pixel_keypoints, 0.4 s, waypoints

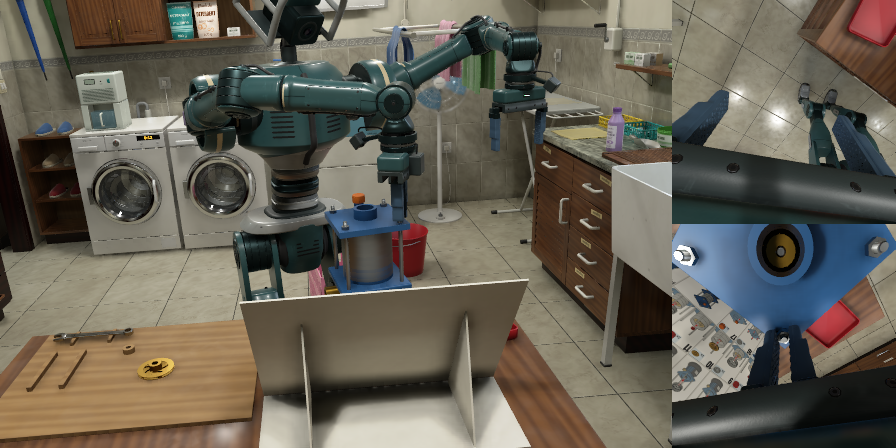R 120 -21 1123, 6 94 34, 36 -34 87, 12. L 413 -187 1367, 6 94 33, -92 18 -35, 110. Base. Camera 1463, -6 -94 -33

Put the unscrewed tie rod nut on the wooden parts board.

R561386499565482504560478494 L681297500 B500500500
